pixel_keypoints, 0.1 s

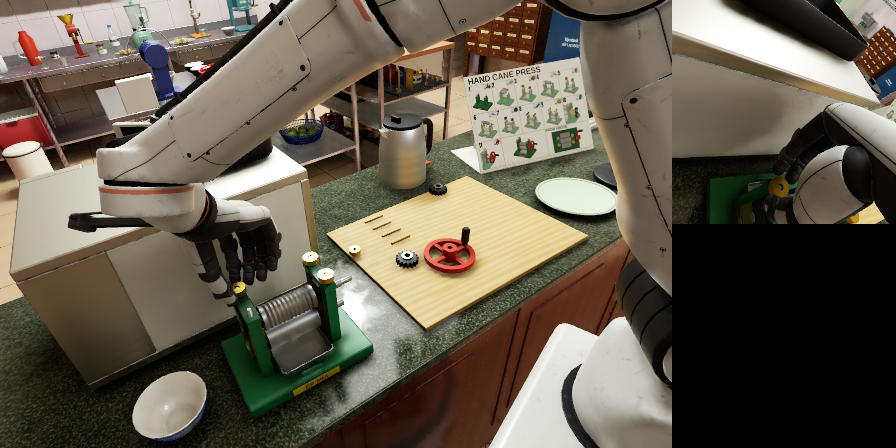R -166 98 663, 12 83 54, 10 -55 83, 27, tips 22 43 177, 30 91 178, 6 90 178, -18 91 173, -39 94 155. Base. Camera 626, -9 -82 -56

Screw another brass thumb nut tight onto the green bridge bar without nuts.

R377497500395601503402575497t500501500i500499500m500498500r500498500l500499500 B500500500
